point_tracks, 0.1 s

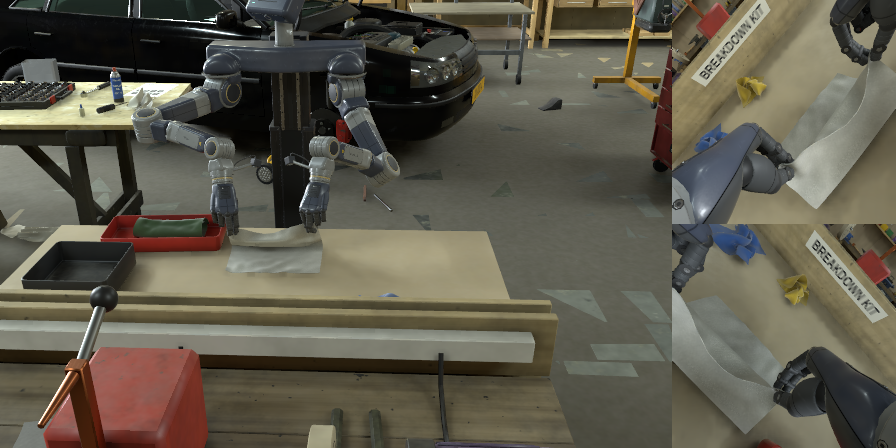R -302 18 1918, -2 84 55, 20 54 -82, 0, tips 15 40 125, 23 53 125, 7 52 127, -10 43 56, -22 42 51. L -71 13 1920, 6 84 54, 32 -53 78, 0, tips 16 -41 124, 24 -50 126, 6 -47 125, -10 -43 56, -22 -42 51. Base. Camera 1744, -1 -90 -43
0: (228.5, 193.7, 1.852)
1: (231.1, 227.3, 1.926)
2: (231.5, 231.0, 1.910)
3: (0.015, 0.040, 0.125)
4: (0.023, 0.053, 0.125)
5: (0.007, 0.052, 0.127)
6: (-0.010, 0.043, 0.056)
7: (-0.022, 0.042, 0.051)
10: (307.2, 191.8, 1.854)
11: (311.7, 225.5, 1.928)
12: (309.4, 229.2, 1.912)
13: (0.016, -0.041, 0.124)
14: (0.024, -0.050, 0.126)
15: (0.006, -0.047, 0.125)
16: (-0.010, -0.043, 0.056)
17: (-0.022, -0.042, 0.051)
base: (0.000, 0.000, 0.000)

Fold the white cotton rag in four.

0: (227.9, 199.2, 1.840)
1: (230.6, 232.2, 1.916)
2: (230.9, 236.2, 1.900)
3: (0.018, 0.068, 0.112)
4: (0.021, 0.042, 0.120)
5: (0.005, 0.036, 0.118)
7: (-0.021, 0.042, 0.051)
10: (306.7, 196.9, 1.842)
11: (311.3, 230.0, 1.917)
12: (309.1, 233.9, 1.902)
13: (0.019, -0.067, 0.112)
14: (0.019, -0.035, 0.119)
15: (0.005, -0.035, 0.118)
17: (-0.021, -0.041, 0.051)
